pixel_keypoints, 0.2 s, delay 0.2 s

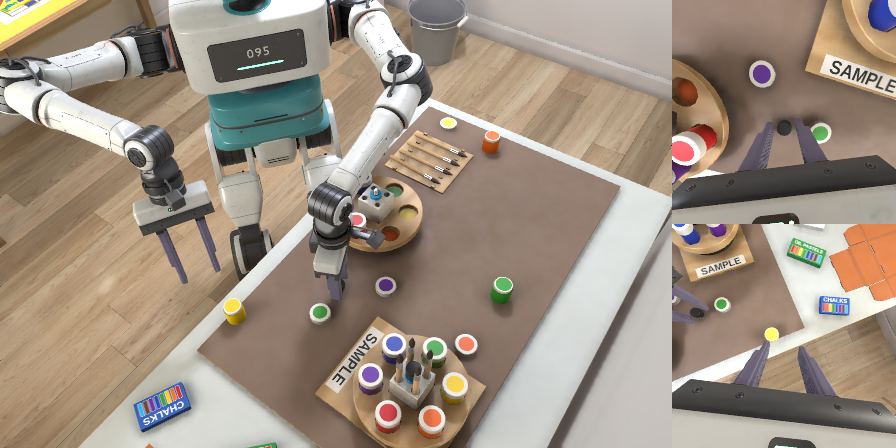R -259 87 1064, 18 82 54, -92 33 -19, 52. L 6 125 1165, 7 61 79, -23 78 -58, 41. Base. Camera 1790, -6 -61 -79

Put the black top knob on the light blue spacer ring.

R342489500 L498539500501594510503582490
